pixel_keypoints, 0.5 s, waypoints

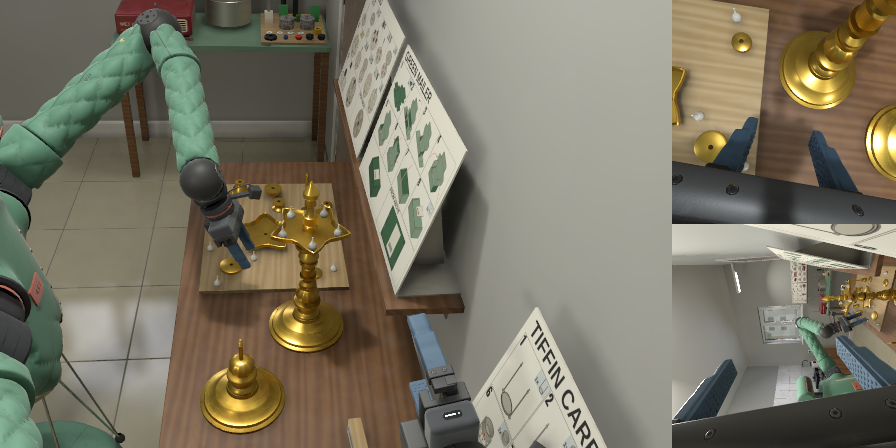R 93 151 733, -19 -64 74, 9 74 67, 110. L -198 66 1465, 37 75 54, -3 59 -80, 57. Camera 1087, 5 -80 -59

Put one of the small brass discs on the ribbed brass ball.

R618846501 L459487590477558587481531581
